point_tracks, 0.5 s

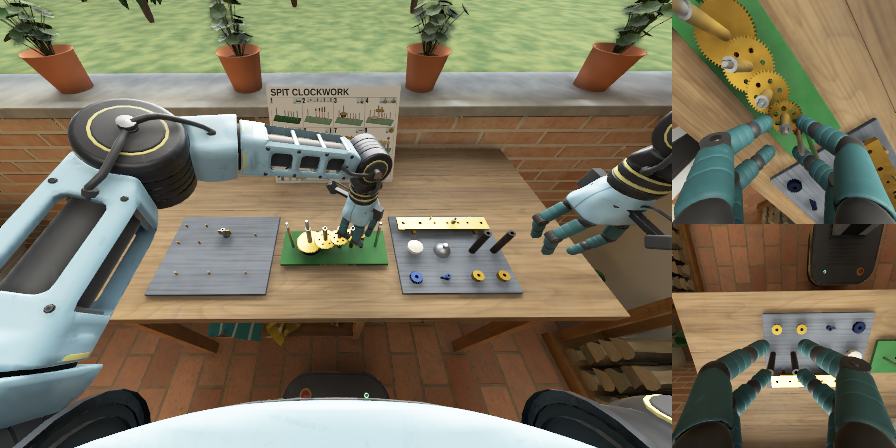R 407 30 413, 0 62 79, -100 0 0, 29, tips 19 -22 131, 19 22 131, -19 22 131, -19 -22 131. L 56 24 563, 0 61 79, 61 -63 49, 23, tips 19 19 131, 19 -19 131, -19 -17 131, -19 17 131. Base. Head 0 52. Camera 552, 0 -61 -79
0: (620.7, 192.2, 0.319)
1: (568.6, 239.4, 0.413)
2: (542.2, 239.4, 0.413)
3: (0.019, -0.022, 0.131)
4: (0.019, 0.022, 0.131)
5: (-0.019, 0.022, 0.131)
6: (-0.019, -0.022, 0.131)
10: (361.5, 199.3, 0.469)
11: (361.8, 227.2, 0.574)
12: (352.4, 238.2, 0.553)
13: (0.019, 0.019, 0.131)
14: (0.019, -0.019, 0.131)
15: (-0.019, -0.017, 0.131)
16: (-0.019, 0.017, 0.131)
base: (0.000, 0.000, 0.000)
head: (0.001, 0.907)

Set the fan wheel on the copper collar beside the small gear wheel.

0: (620.8, 192.3, 0.318)
1: (568.8, 239.4, 0.413)
2: (542.2, 239.4, 0.413)
3: (0.019, -0.023, 0.131)
4: (0.019, 0.023, 0.131)
5: (-0.019, 0.023, 0.131)
6: (-0.019, -0.023, 0.131)
10: (362.2, 188.0, 0.444)
11: (362.3, 219.5, 0.549)
12: (352.6, 230.4, 0.528)
13: (0.019, 0.019, 0.132)
15: (-0.019, -0.019, 0.131)
16: (-0.019, 0.018, 0.131)
